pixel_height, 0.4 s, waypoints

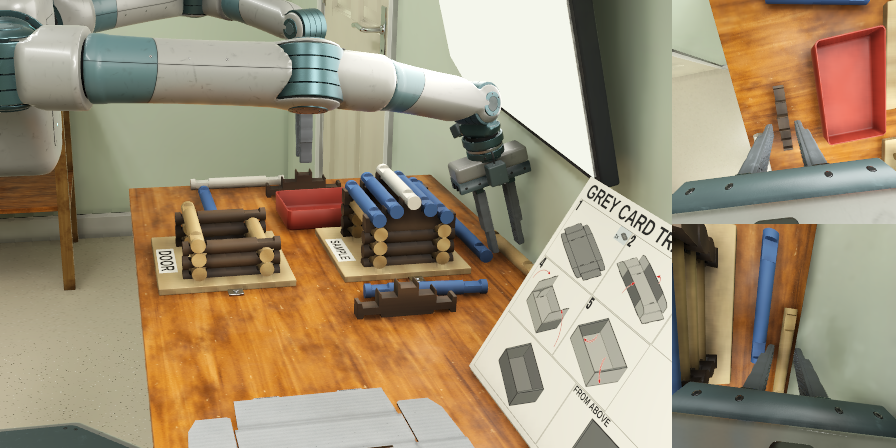R 310 588 1612, 28 96 6, 93 -29 21, 37. L -56 530 1953, 0 100 0, 18 0 -98, 40. Base. Camera 620, 1 33 94, 100 -2 0

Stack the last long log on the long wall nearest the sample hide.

R506245021500500500500 L303153089 B500500500
